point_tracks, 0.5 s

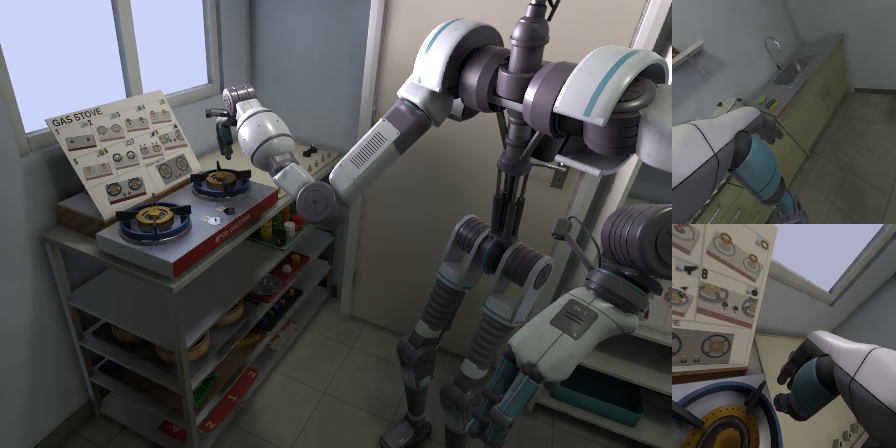R -377 -248 1554, -10 83 54, -42 -53 74, 16, tips 22 40 153, 30 76 155, 6 76 154. L 233 227 567, -7 86 50, 81 -24 53, 119, tips 22 14 152, 30 -130 154, 6 -130 154. Base. Camera 755, 7 -86 -50
0: (224.4, 117.7, 1.489)
1: (227.0, 153.2, 1.541)
2: (224.5, 149.0, 1.568)
3: (0.022, 0.040, 0.153)
4: (0.030, 0.076, 0.155)
5: (0.006, 0.076, 0.154)
10: (549.4, 332.3, 0.507)
11: (550.4, 379.4, 0.604)
12: (484.5, 429.3, 0.531)
13: (0.022, 0.014, 0.152)
14: (0.030, -0.130, 0.154)
15: (0.006, -0.130, 0.154)
base: (0.000, 0.000, 0.000)

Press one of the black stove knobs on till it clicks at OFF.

0: (250.6, 113.2, 1.592)
1: (252.6, 146.8, 1.643)
2: (248.9, 143.1, 1.669)
3: (0.021, 0.040, 0.153)
5: (0.005, 0.076, 0.154)
10: (549.2, 332.4, 0.507)
11: (550.3, 379.4, 0.604)
12: (484.4, 429.5, 0.531)
